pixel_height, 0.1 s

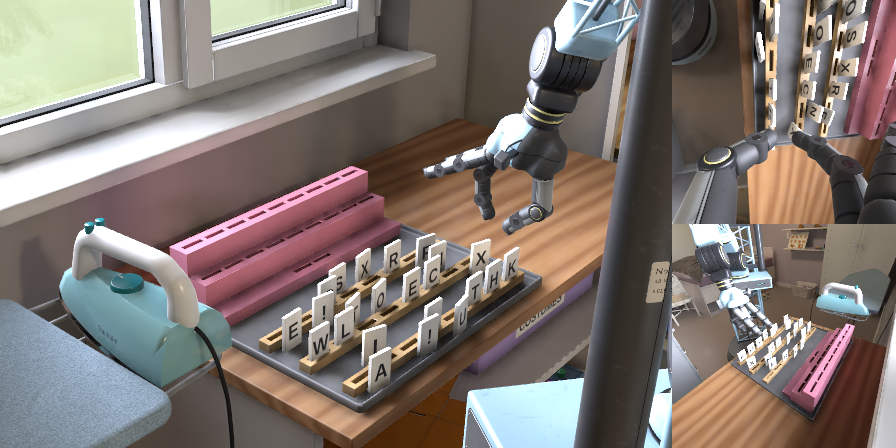R 272 666 1401, -21 96 17, -73 -27 63, 18, tips 0 -20 176, 30 127 155, 0 21 178, -30 127 155. Camera 823, 1 44 90, 100 -2 0

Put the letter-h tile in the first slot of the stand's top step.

R499226135500500500501t500500500i500501499m500500500r500501499
